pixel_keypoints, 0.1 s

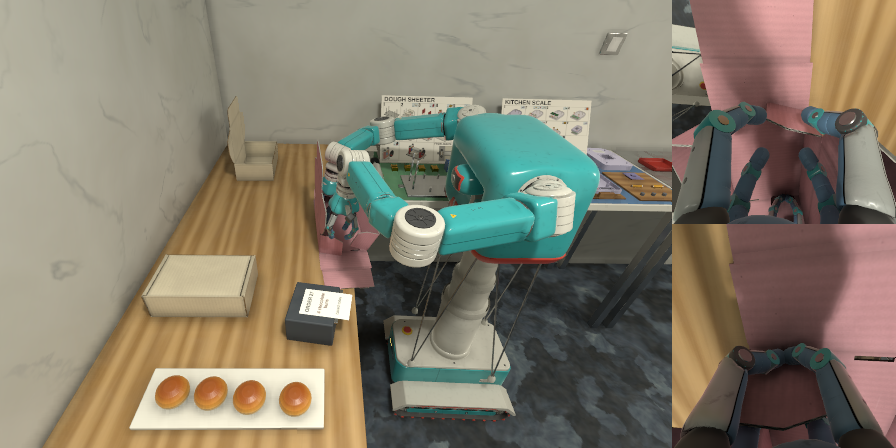R -39 -55 1230, -22 80 56, 72 52 -47, 0, tips 0 -7 120, 7 0 122, 0 7 123, -7 0 122. L 7 19 981, -17 81 57, -61 37 -70, 47, tips 0 30 123, 30 0 123, 0 -30 123, -30 0 123. Base. Camera 692, 3 -81 -59

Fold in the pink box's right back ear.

R494438507487479506489481510t500521484i468500471m500465468r533500469 L508472485492532483508516489t500500500i500500500m500500500r500500500 B500500500
